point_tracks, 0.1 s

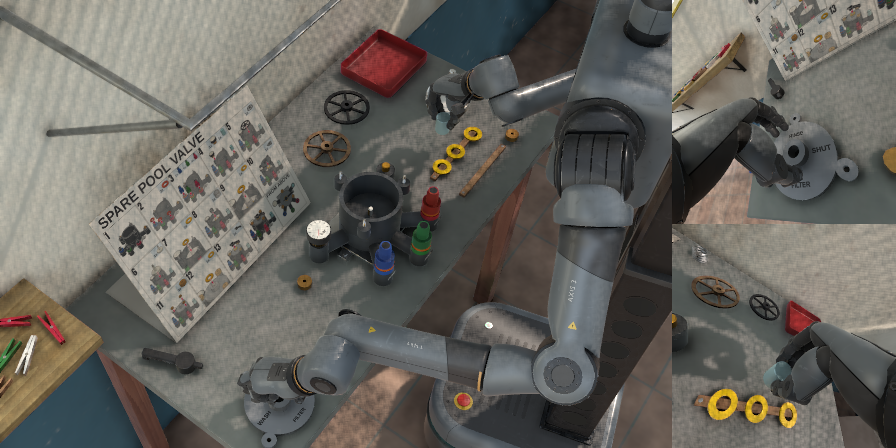R 234 -232 1804, 0 59 80, -59 -65 48, 23, tips 16 24 123, 25 65 125, 6 63 124, -13 41 57. L -104 297 1468, 0 58 81, 96 24 -17, 62, tips 17 -8 123, 27 -86 125, 6 -86 125, -13 -40 67. Camera 1407, 0 -59 -80
0: (448.6, 75.9, 1.707)
1: (448.8, 122.4, 1.794)
2: (435.9, 110.7, 1.814)
3: (0.016, 0.024, 0.123)
4: (0.025, 0.065, 0.125)
5: (0.006, 0.063, 0.124)
6: (-0.013, 0.041, 0.057)
10: (272.6, 360.2, 1.370)
11: (298.3, 396.8, 1.461)
12: (254.8, 384.3, 1.474)
13: (0.017, -0.008, 0.123)
14: (0.027, -0.086, 0.125)
15: (0.006, -0.086, 0.125)
16: (-0.013, -0.040, 0.067)

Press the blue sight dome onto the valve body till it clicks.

0: (430.9, 84.7, 1.681)
1: (430.5, 128.9, 1.771)
2: (420.5, 121.9, 1.783)
3: (0.019, 0.050, 0.115)
4: (0.024, 0.049, 0.120)
5: (0.006, 0.052, 0.119)
6: (-0.013, 0.042, 0.056)
10: (272.5, 360.3, 1.370)
11: (298.3, 396.9, 1.461)
12: (254.7, 384.4, 1.474)
13: (0.017, -0.007, 0.124)
